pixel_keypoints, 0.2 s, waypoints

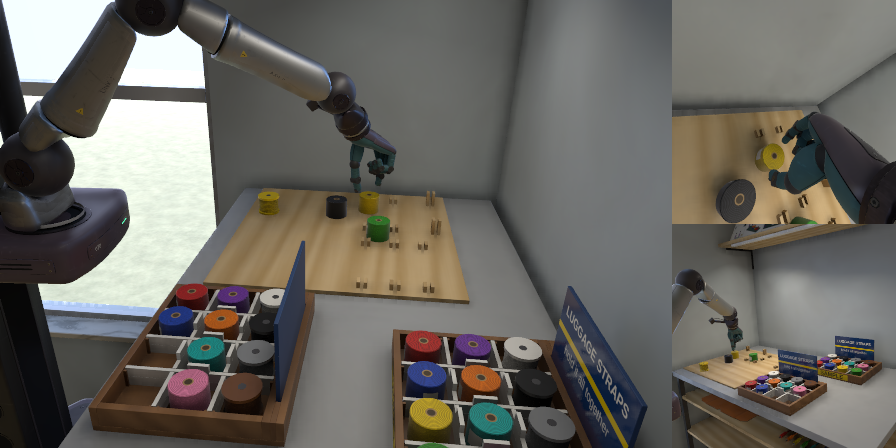R 71 -91 1131, -3 91 41, 76 -25 60, 29, tips 15 16 124, 15 77 126, 7 43 74, -10 40 66, -21 39 59. Base. Camera 455, 2 -91 -41

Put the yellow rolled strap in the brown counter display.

R535358503523441502541434505t500499500i500501500m500500500r500500500l499500500 B500499500
